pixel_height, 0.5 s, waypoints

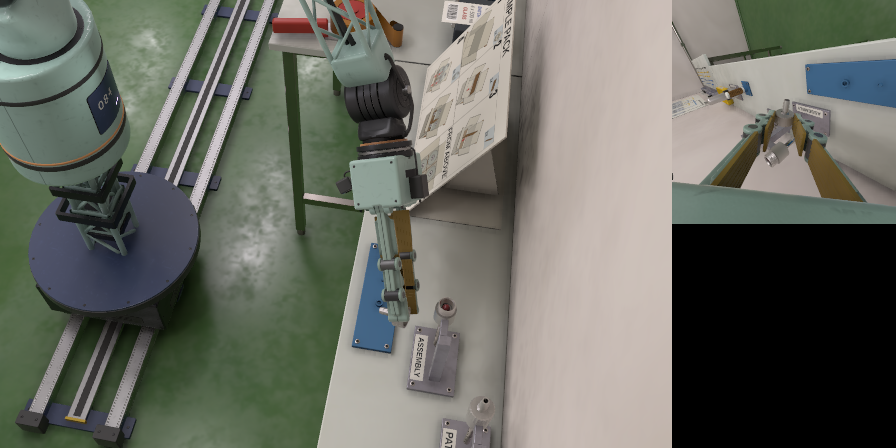R 111 1045 567, 12 64 -76, 42 66 63, 35. Camera 1172, 0 82 57, 100 0 0

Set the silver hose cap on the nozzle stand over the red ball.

R400286172463423571489
